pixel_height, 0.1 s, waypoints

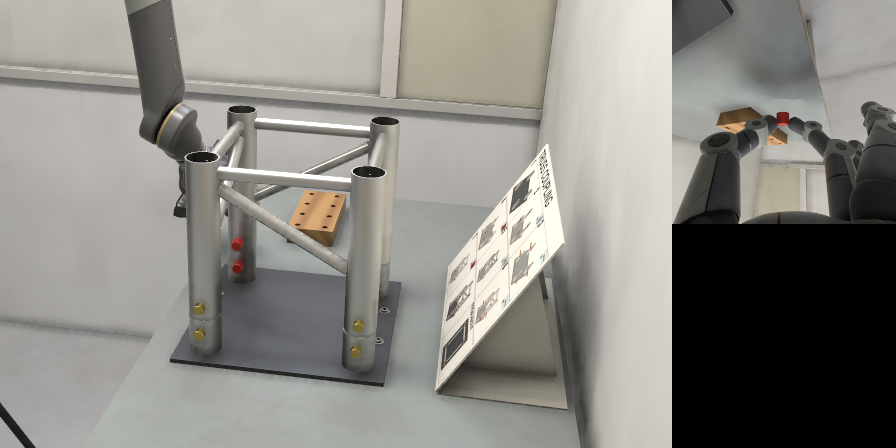R -164 710 1626, 37 80 48, -82 3 58, 13, tips 0 -21 176, 30 106 170, 0 16 178, -30 105 171. Base. Camera 775, 2 41 91, 100 -4 0

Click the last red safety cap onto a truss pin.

R230214069489498503487t500506498i500493503m500491497r500499501 B500500499
